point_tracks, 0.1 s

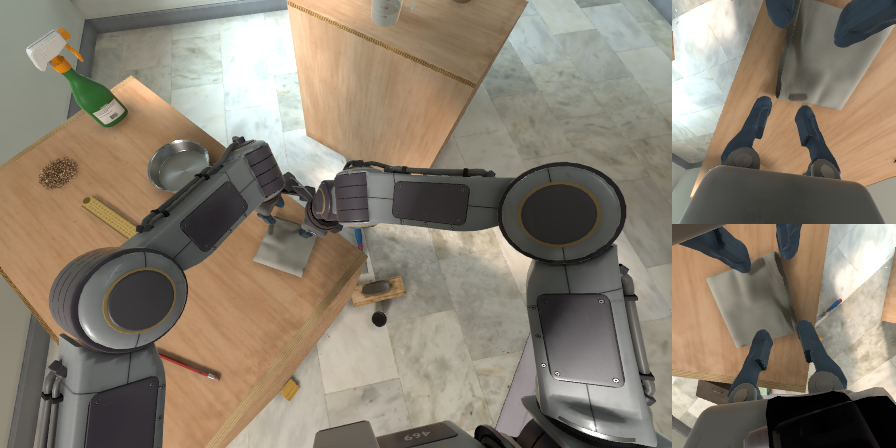R -56 0 605, -35 21 91, 36 -87 34, 28. L -135 -30 618, 0 36 93, -37 87 -34, 28. Base. Camera 1503, 0 -36 -93
0: (326.7, 208.3, 0.496)
1: (304.0, 232.8, 0.597)
2: (312.9, 213.1, 0.614)
10: (259.0, 182.0, 0.506)
11: (267.8, 218.8, 0.610)
12: (277.5, 200.2, 0.625)
base: (0.000, 0.000, 0.000)

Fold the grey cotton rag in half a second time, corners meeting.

0: (323.7, 208.6, 0.498)
1: (305.0, 231.9, 0.602)
2: (311.8, 216.7, 0.615)
10: (247.6, 184.6, 0.495)
11: (258.5, 221.8, 0.598)
12: (268.6, 202.7, 0.614)
